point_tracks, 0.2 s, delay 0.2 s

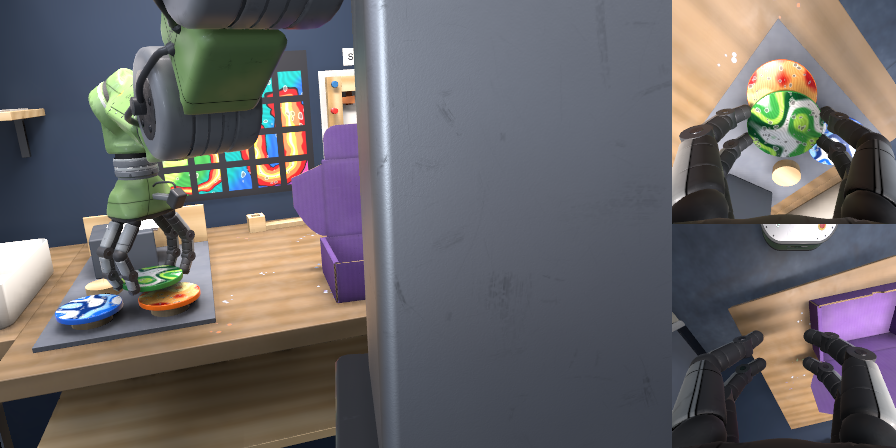R 292 -78 793, -1 94 33, -100 -1 -1, 44, tips 18 -30 146, 18 30 146, -18 30 146, -18 -30 146. L -279 74 780, 5 96 26, -56 25 -79, 74, tips 19 47 147, 18 -44 147, -18 -44 147, -18 48 146. Base. Camera 320, -6 -96 -26
0: (534.7, 93.0, 0.754)
1: (544.2, 172.7, 0.794)
2: (503.0, 172.3, 0.793)
3: (0.018, -0.030, 0.146)
4: (0.018, 0.030, 0.146)
5: (-0.018, 0.030, 0.146)
6: (-0.018, -0.030, 0.146)
10: (140.0, 194.8, 0.748)
11: (124.8, 282.3, 0.743)
12: (177.0, 262.2, 0.817)
13: (0.019, 0.047, 0.147)
14: (0.018, -0.044, 0.147)
15: (-0.018, -0.044, 0.147)
16: (-0.018, 0.048, 0.146)
base: (0.000, 0.000, 0.000)

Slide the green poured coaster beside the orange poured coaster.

0: (533.2, 93.5, 0.756)
1: (542.9, 173.0, 0.796)
2: (501.7, 172.6, 0.795)
3: (0.018, -0.031, 0.147)
4: (0.018, 0.030, 0.147)
5: (-0.018, 0.031, 0.146)
6: (-0.018, -0.030, 0.147)
10: (155.7, 207.6, 0.740)
11: (148.0, 295.1, 0.737)
12: (185.8, 275.8, 0.806)
13: (0.019, 0.034, 0.146)
14: (0.018, -0.020, 0.143)
15: (-0.018, -0.020, 0.143)
16: (-0.018, 0.018, 0.142)
